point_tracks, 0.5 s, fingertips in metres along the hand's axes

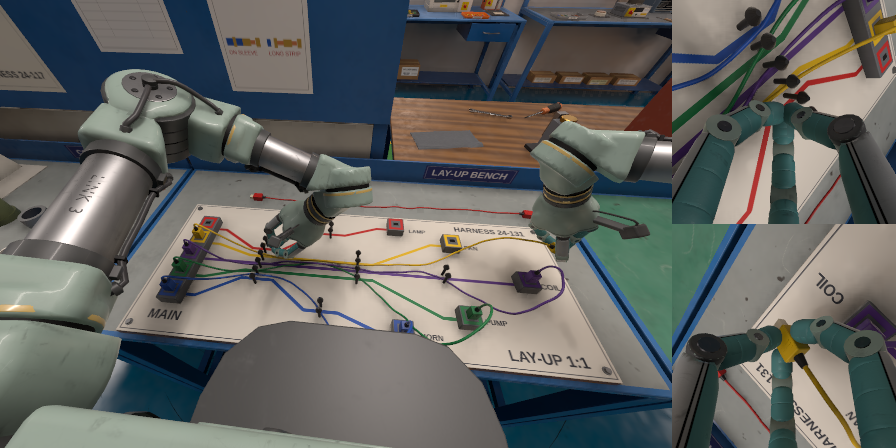R 452 44 516, 48 61 63, -88 37 31, 11, tips 0 -11 144, 15 6 145, -13 5 145. L -132 45 565, -64 45 63, -76 -49 -43, 0, tips 0 6 147, 6 -3 147, -5 -3 148. Base. Camera 1341, 0 -66 -75
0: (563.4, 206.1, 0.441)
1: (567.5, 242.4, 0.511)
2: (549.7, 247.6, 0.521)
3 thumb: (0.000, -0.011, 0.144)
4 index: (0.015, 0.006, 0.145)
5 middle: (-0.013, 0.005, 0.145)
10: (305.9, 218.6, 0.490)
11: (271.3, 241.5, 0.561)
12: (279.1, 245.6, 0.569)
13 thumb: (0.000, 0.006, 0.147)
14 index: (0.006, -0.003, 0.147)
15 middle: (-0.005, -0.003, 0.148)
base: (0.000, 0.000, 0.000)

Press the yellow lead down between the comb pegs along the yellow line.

0: (550.0, 185.9, 0.448)
1: (532.1, 232.3, 0.529)
2: (526.5, 237.1, 0.522)
3 thumb: (0.000, -0.011, 0.145)
4 index: (-0.004, 0.003, 0.136)
5 middle: (0.007, 0.003, 0.135)
10: (250.9, 204.0, 0.476)
11: (224.9, 225.6, 0.554)
12: (233.1, 230.6, 0.561)
13 thumb: (0.000, 0.002, 0.144)
14 index: (0.002, 0.000, 0.144)
15 middle: (0.000, -0.001, 0.144)
